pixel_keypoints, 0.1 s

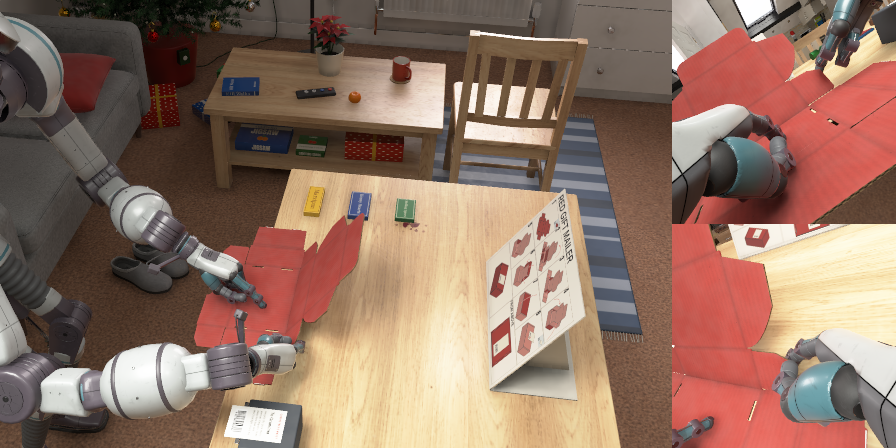R -158 274 1765, -28 -6 96, 92 26 29, 0, tips 44 96 117, 40 136 150, 7 50 80. L -248 193 1946, 33 79 52, -91 12 40, 0, tips 44 -96 117, 40 -136 150, 7 -50 80. Base. Camera 2161, 2 -76 -64

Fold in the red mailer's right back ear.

R441696501426677501434680501t500500501i500499500m500500500 L384565503396619505404618505t501499500i498523505m500500500 B500500500
